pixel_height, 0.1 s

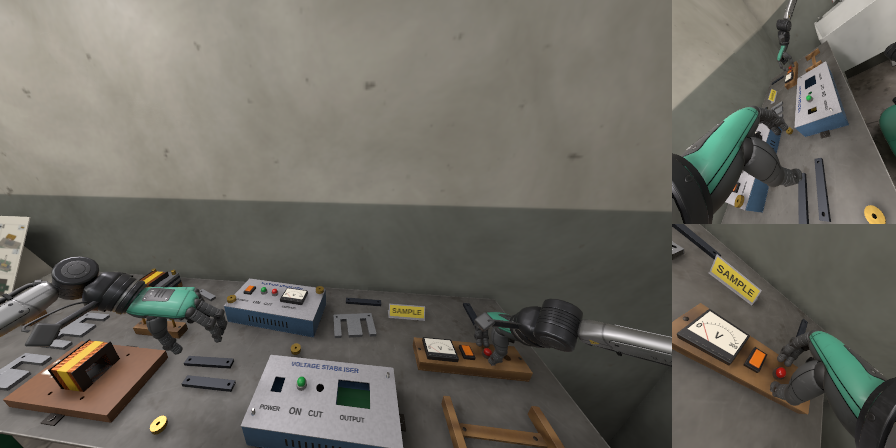R 365 493 389, 0 100 0, 12 0 99, 33, tips 16 23 125, 24 71 125, 7 71 125, -10 40 66, -21 39 60. L -280 381 326, 23 97 7, -95 24 -21, 66, tips 15 -6 125, 24 -87 125, 6 -87 125, -10 -40 66, -21 -39 59. Base. Camera 542, 0 38 93, 100 1 0

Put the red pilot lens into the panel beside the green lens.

R487350045500500500500t500500500i500500500m500500500r500500500l500500500 L197339160500500500501t500500500i500500500m500500500r500500500l500500500 B500500500
